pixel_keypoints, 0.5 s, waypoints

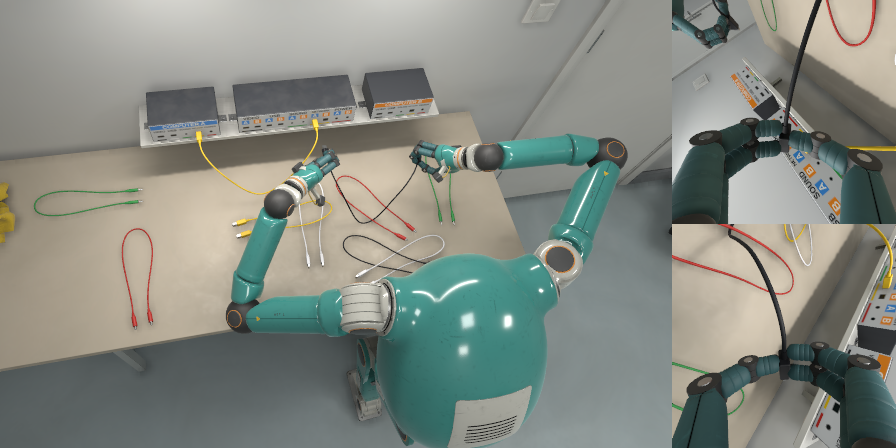R 230 -181 1455, -66 -5 75, -56 -64 -54, 5, tips 0 -11 129, 12 11 131, -12 11 131. L -22 -181 1368, 48 -57 66, -71 18 68, 5, tips 0 12 130, 12 -9 131, -12 -10 130. Base. Camera 1347, 10 -45 -89

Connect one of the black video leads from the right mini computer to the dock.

R613402504577404493574399495t500522481i500479485m500480486 L455440496479402486482400489t500477480i500521482m500517491 B500500500
